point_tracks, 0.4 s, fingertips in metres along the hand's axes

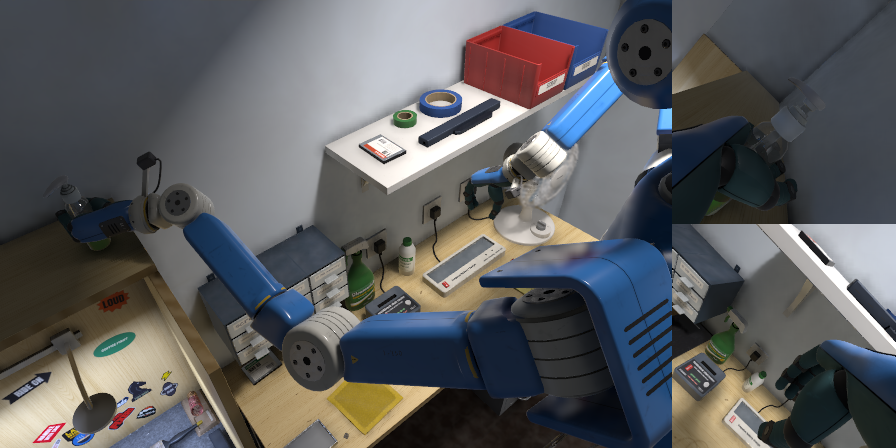R 351 -36 1154, 9 74 66, -64 -46 61, 40, tips 15 19 125, 21 74 125, 4 74 125. L -463 -31 829, -80 -32 51, 58 -65 49, 0, tips 13 -42 122, 19 -35 76, 5 -33 73. Base. Camera 1975, -9 -74 -66
0: (487.5, 166.9, 1.074)
1: (492.0, 213.7, 1.135)
2: (471.1, 202.5, 1.172)
3 thumb: (0.015, 0.019, 0.125)
4 index: (0.021, 0.074, 0.125)
5 middle: (0.004, 0.074, 0.125)
10: (105.1, 227.8, 0.767)
11: (71.5, 201.3, 0.834)
12: (61.6, 208.6, 0.824)
13 thumb: (0.013, -0.042, 0.122)
14 index: (0.019, -0.035, 0.076)
15 middle: (0.005, -0.033, 0.073)
base: (0.000, 0.000, 0.000)

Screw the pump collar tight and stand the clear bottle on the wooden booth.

0: (487.9, 166.8, 1.074)
1: (492.3, 213.6, 1.135)
2: (471.5, 202.4, 1.172)
10: (106.1, 228.7, 0.765)
11: (72.3, 202.0, 0.831)
12: (62.3, 209.3, 0.821)
13 thumb: (0.013, -0.043, 0.122)
14 index: (0.019, -0.034, 0.076)
